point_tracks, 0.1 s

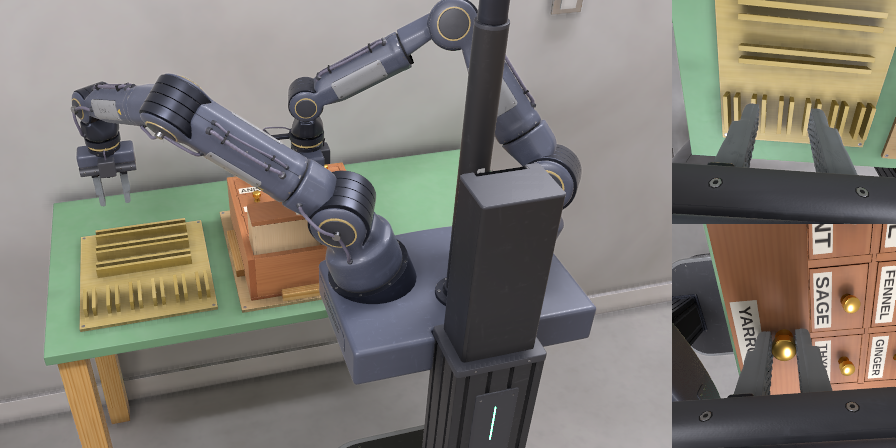R -58 -62 1654, 0 80 60, -24 -58 78, 18. L -467 -56 1663, 0 81 59, 97 -15 20, 40. Base. Camera 1147, 0 -81 -59
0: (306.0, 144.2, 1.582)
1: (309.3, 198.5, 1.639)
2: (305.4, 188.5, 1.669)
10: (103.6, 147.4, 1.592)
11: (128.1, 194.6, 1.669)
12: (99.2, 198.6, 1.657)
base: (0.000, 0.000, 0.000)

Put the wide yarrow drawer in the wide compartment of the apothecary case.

0: (306.2, 157.7, 1.601)
1: (308.6, 208.6, 1.665)
2: (306.6, 203.3, 1.680)
10: (103.5, 147.5, 1.592)
11: (128.0, 194.6, 1.669)
12: (99.1, 198.6, 1.657)
